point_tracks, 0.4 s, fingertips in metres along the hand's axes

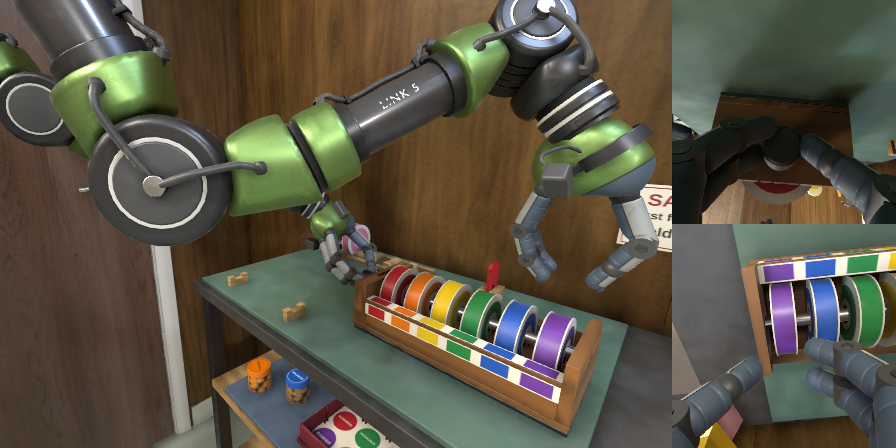R 248 48 354, 10 93 36, -70 -19 69, 29, tips 0 -23 145, 12 23 147, -12 23 147. L 49 89 586, 49 81 -33, 72 -16 68, 18, tips 0 19 145, 12 -14 146, -12 -20 146. Base. Camera 1155, 1 -97 -24
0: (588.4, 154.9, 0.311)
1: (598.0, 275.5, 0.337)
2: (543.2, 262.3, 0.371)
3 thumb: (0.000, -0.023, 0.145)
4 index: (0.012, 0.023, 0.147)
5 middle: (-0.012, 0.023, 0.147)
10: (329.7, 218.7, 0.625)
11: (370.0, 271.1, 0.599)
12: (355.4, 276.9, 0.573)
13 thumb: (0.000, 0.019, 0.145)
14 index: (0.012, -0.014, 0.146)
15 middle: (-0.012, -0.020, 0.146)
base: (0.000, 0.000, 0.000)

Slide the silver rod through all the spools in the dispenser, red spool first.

0: (588.7, 155.1, 0.311)
1: (598.4, 275.7, 0.337)
2: (543.4, 262.5, 0.371)
4 index: (0.012, 0.022, 0.147)
5 middle: (-0.012, 0.022, 0.147)
10: (329.7, 219.8, 0.625)
11: (370.9, 272.0, 0.600)
12: (354.6, 278.5, 0.571)
13 thumb: (0.000, 0.022, 0.145)
14 index: (0.012, -0.017, 0.146)
15 middle: (-0.012, -0.023, 0.146)
